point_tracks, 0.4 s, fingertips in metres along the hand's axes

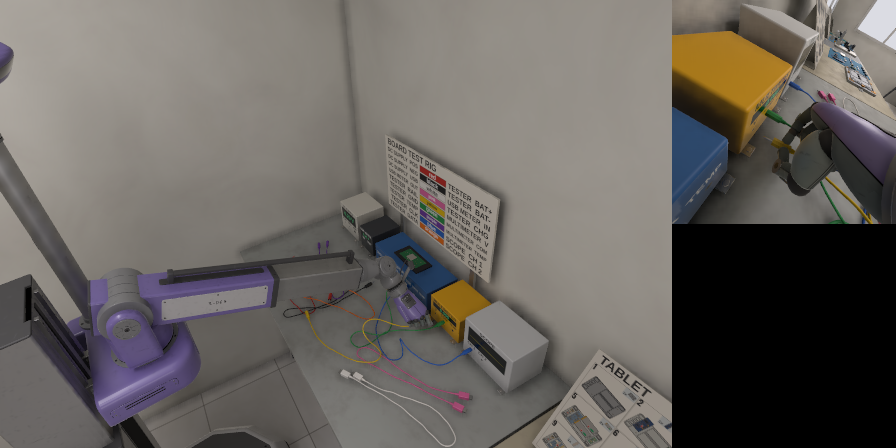R 281 316 1367, 34 69 64, 49 45 -75, 0, tips 18 38 104, 19 57 104, 7 33 70, -8 28 65, -17 31 57. Base. Camera 1098, -12 -81 -57
0: (413.5, 299.7, 1.290)
1: (419.9, 318.9, 1.374)
2: (423.8, 322.8, 1.359)
3 thumb: (0.018, 0.038, 0.104)
4 index: (0.019, 0.057, 0.104)
5 middle: (0.007, 0.033, 0.070)
6 ring: (-0.008, 0.028, 0.065)
7 little: (-0.017, 0.031, 0.057)
base: (0.000, 0.000, 0.000)

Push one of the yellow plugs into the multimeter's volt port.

0: (413.3, 299.1, 1.288)
1: (419.7, 318.4, 1.373)
2: (423.7, 322.3, 1.358)
3 thumb: (0.020, 0.059, 0.083)
4 index: (0.023, 0.041, 0.094)
5 middle: (0.007, 0.032, 0.070)
6 ring: (-0.008, 0.029, 0.064)
7 little: (-0.016, 0.031, 0.057)
